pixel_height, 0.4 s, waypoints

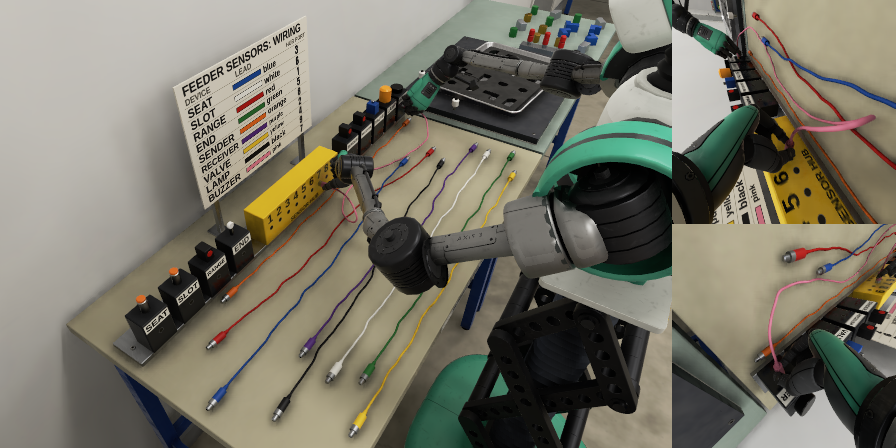R 224 779 1361, -39 65 66, -45 49 -75, 1, tips 16 36 124, 16 59 125, 7 45 63, -10 43 56, -22 42 51. L -23 777 973, -65 68 33, -56 -15 -81, 1, tips 17 -36 124, 16 -58 125, 7 -45 63, -10 -43 56, -22 -42 51. Base. Camera 840, 0 69 73, 100 1 0

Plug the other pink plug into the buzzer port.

R409106061500500501499t501529487i506471486m500500501r500500500l500500500 L328184062500500500499t502471487i506529485m500500500r500500500l500500500 B501500501
